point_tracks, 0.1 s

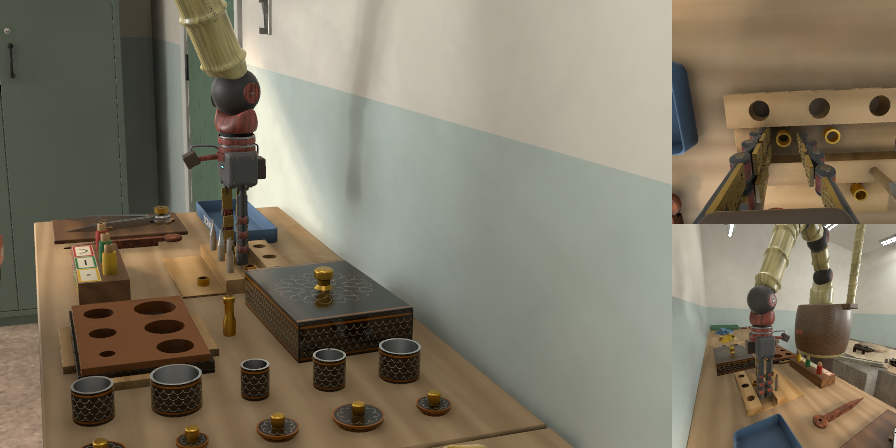R -171 45 1529, -1 97 25, 33 24 -91, 35. Camera 449, 1 -97 -25
0: (236.7, 182.0, 1.499)
1: (234.5, 244.8, 1.554)
2: (241.5, 253.0, 1.504)

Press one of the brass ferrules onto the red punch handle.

0: (236.6, 183.1, 1.500)
1: (236.7, 248.3, 1.539)
2: (239.2, 251.3, 1.521)
